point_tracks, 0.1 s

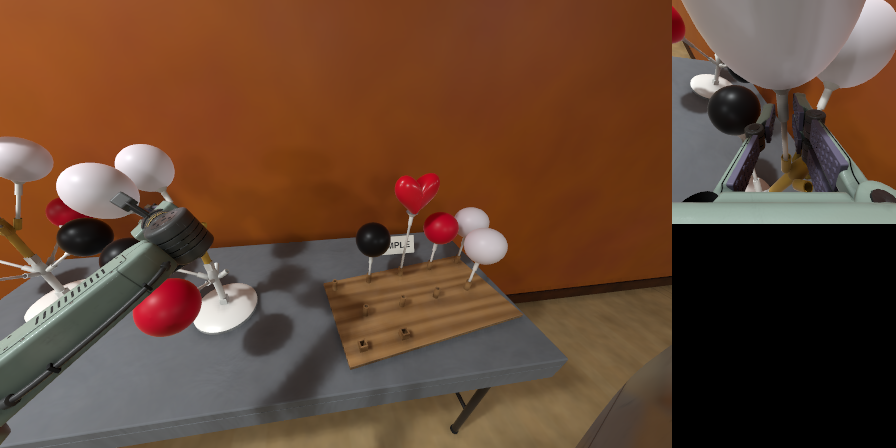R -427 -13 517, -74 -13 66, 48 -79 38, 20. Base. Camera 643, 0 -85 -52
0: (162.2, 224.5, 0.438)
1: (143.0, 224.4, 0.509)
2: (156.8, 210.8, 0.525)
base: (0.000, 0.000, 0.000)

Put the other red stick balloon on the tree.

0: (162.1, 224.2, 0.438)
1: (138.9, 228.1, 0.505)
2: (160.5, 207.1, 0.529)
